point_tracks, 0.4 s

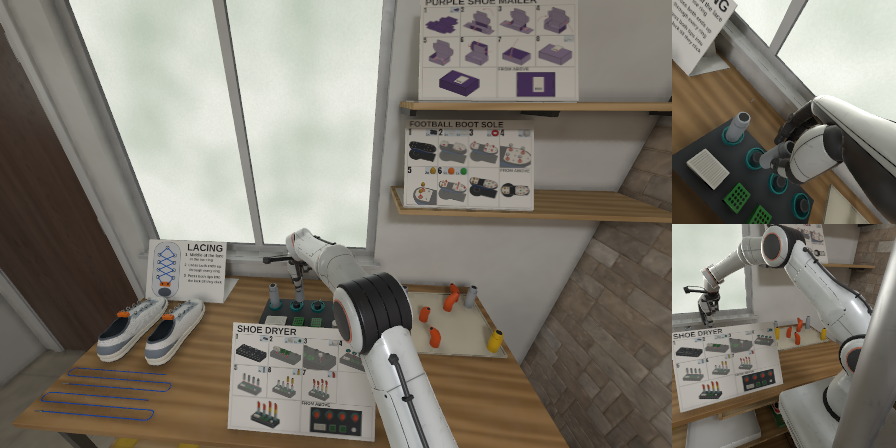R -153 235 977, 0 89 45, -20 -44 88, 26, tips 22 41 177, 34 86 178, 9 91 178, -14 61 79, -31 59 72. Base. Camera 853, 0 -89 -46
0: (294.6, 256.9, 0.923)
1: (297.2, 285.7, 0.957)
2: (296.4, 278.1, 0.998)
3: (0.022, 0.041, 0.177)
4: (0.034, 0.086, 0.178)
5: (0.009, 0.091, 0.178)
6: (-0.014, 0.061, 0.079)
7: (-0.031, 0.059, 0.072)
base: (0.000, 0.000, 0.000)

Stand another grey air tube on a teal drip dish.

0: (290.5, 259.0, 0.929)
1: (292.9, 286.2, 0.970)
2: (292.5, 281.0, 0.997)
3: (0.022, 0.057, 0.173)
4: (0.032, 0.079, 0.176)
5: (0.009, 0.081, 0.175)
6: (-0.014, 0.061, 0.080)
